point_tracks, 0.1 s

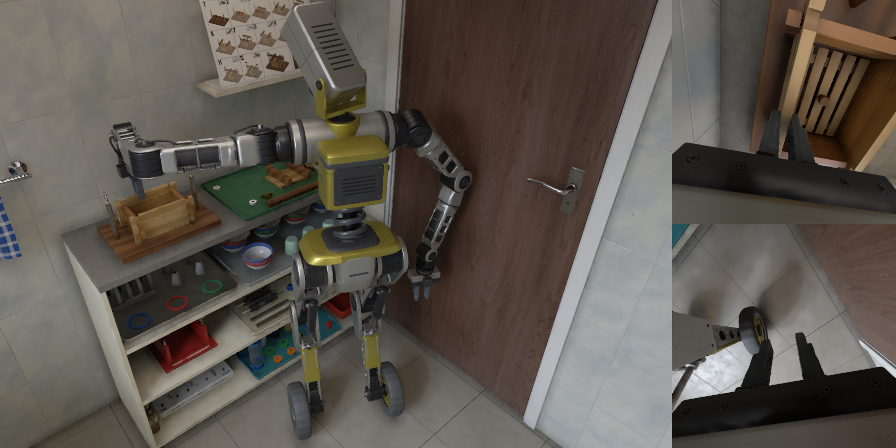R 324 272 1913, 0 84 55, 96 -15 22, 30. L -630 -96 1618, 0 83 55, 65 42 -64, 11. Base. Camera 1743, 0 -84 -55
0: (423.2, 269.9, 1.847)
1: (414.1, 295.9, 1.907)
2: (426.3, 293.5, 1.919)
10: (130.2, 159.3, 1.552)
11: (140.7, 194.9, 1.608)
12: (136.9, 191.2, 1.628)
base: (0.000, 0.000, 0.000)

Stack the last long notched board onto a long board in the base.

10: (130.4, 159.9, 1.553)
11: (140.2, 194.8, 1.613)
12: (137.7, 192.4, 1.626)
